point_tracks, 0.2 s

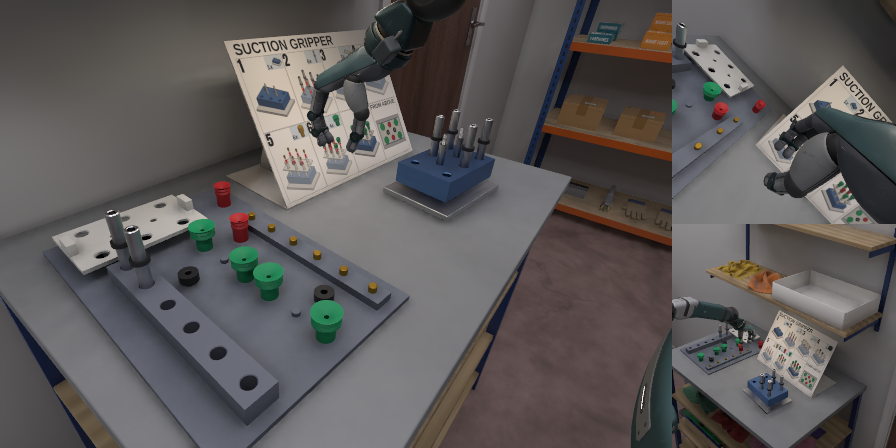R 3 -128 587, -4 84 54, -81 -35 48, 32, tips 15 23 124, 24 70 125, 6 70 126. Base. Camera 365, 5 -84 -54
0: (341.0, 53.4, 0.522)
1: (351.3, 142.9, 0.575)
2: (323.4, 134.5, 0.599)
3: (0.015, 0.023, 0.124)
4: (0.024, 0.070, 0.125)
5: (0.006, 0.070, 0.126)
base: (0.000, 0.000, 0.000)

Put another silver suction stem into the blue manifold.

0: (306.1, 59.4, 0.489)
1: (321.1, 153.2, 0.544)
2: (290.7, 144.8, 0.565)
5: (0.006, 0.071, 0.126)
